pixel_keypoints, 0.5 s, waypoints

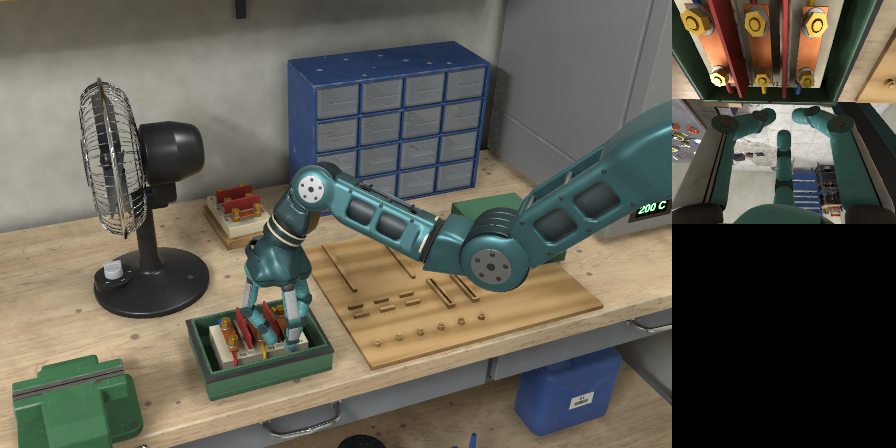R -78 169 1130, 7 95 29, 99 -3 -15, 23, tips 0 -20 153, 17 10 153, -17 10 152. Base. Camera 833, 2 -85 -53

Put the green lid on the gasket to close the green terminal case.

R487494529474601534507604529t500495500i503502500m496502500 B500500500
